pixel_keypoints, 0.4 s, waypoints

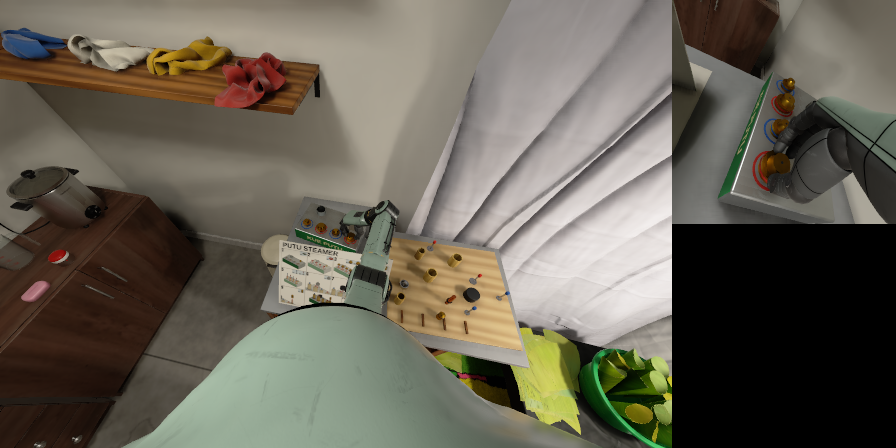R 70 48 1056, -2 59 80, -83 -46 32, 31, tips 19 31 149, 31 78 151, 8 83 149, -13 49 80. Base. Camera 1767, 2 -60 -80

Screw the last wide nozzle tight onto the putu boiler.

R516490501516518501511511500t501512497i499494498m500493499r500500496 B500500500
